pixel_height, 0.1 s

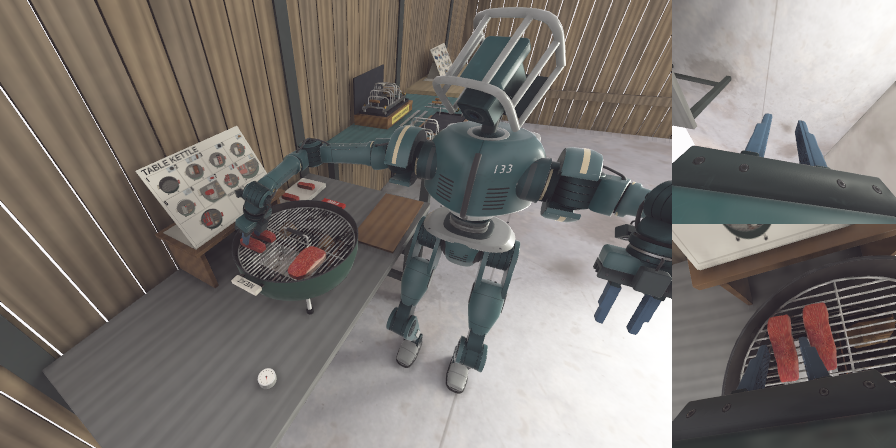R -324 620 762, -35 91 23, 54 0 84, 42. L 450 476 306, -16 95 -26, 85 -1 -53, 34. Base. Camera 856, -4 61 79, 100 7 0

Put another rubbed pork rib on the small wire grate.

R253226261500500501510 L616319380 B500500500
